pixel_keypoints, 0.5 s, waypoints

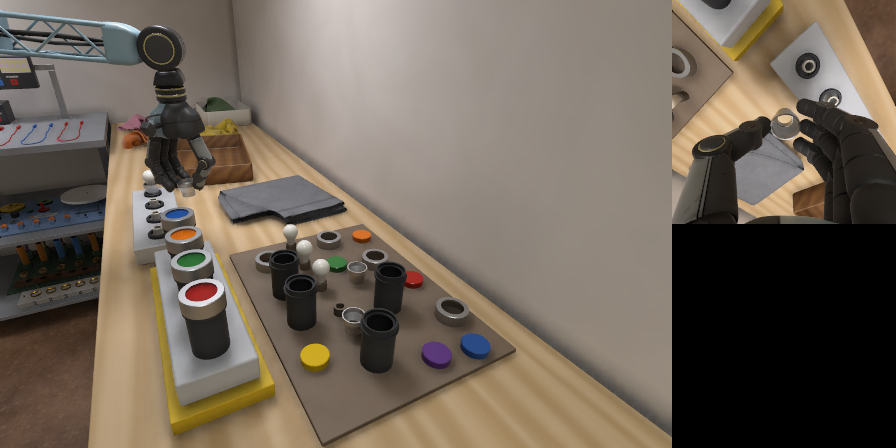R -347 -104 876, -1 89 46, -96 -14 25, 36, tips 0 -29 176, 30 24 177, 0 30 179, -30 25 177. Camera 1279, 2 -89 -46

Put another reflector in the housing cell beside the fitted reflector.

R308358590327427599310429571t500504499i500501500m500493499r500500500
